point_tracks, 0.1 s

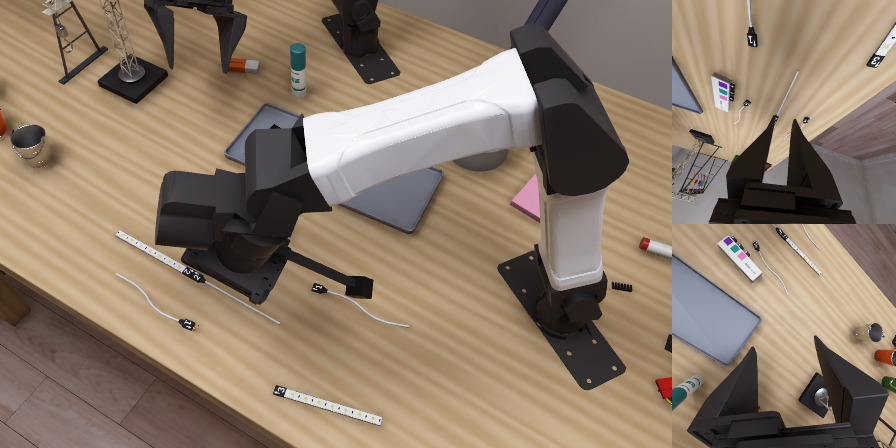R -196 -230 898, -16 92 37, -88 3 -47, 75. L -93 74 754, -34 31 89, -40 81 -43, 23. Camera 741, 2 -58 -81
0: (205.6, -27.4, 0.854)
1: (230.1, 64.7, 0.921)
2: (164.6, 58.7, 0.876)
10: (284.3, 259.6, 0.647)
11: (249.5, 300.4, 0.745)
12: (265.6, 270.1, 0.763)

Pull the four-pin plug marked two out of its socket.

0: (205.5, -27.5, 0.855)
1: (230.1, 64.5, 0.921)
2: (164.6, 58.6, 0.876)
10: (247.6, 237.7, 0.669)
11: (219.7, 285.6, 0.764)
12: (238.4, 258.0, 0.785)
